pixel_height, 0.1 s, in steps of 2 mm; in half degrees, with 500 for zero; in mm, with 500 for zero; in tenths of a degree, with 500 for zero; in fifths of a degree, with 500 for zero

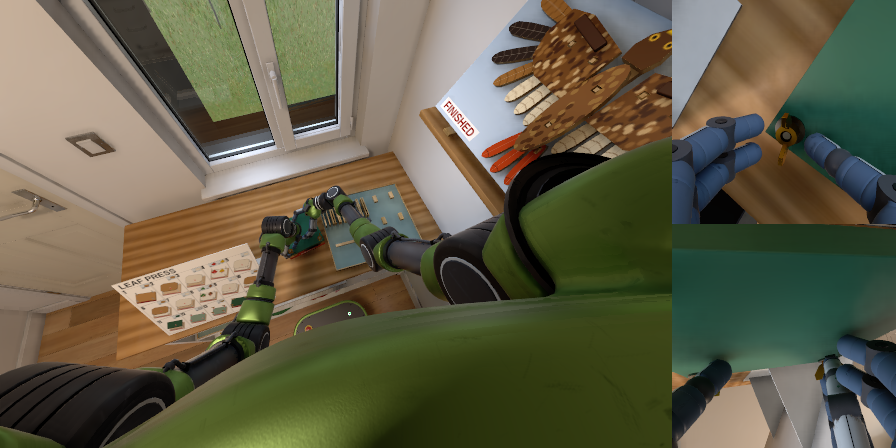R -163 902 405, -54 63 -56, 66 -9 -75, 74, tips 0 -46 146, 12 45 146, -12 45 147. L -192 898 309, -17 96 -24, 56 29 78, 29, tips 0 23 145, 12 -22 146, -12 -23 147. Base. Head -20 64. Camera 1771, 0 90 43, 100 0 0

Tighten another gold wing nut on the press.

R299230429501499498505t500492500i500497501m500500500 L290249435500500500491t500496501i500504501m500505500 B500500500 E500500
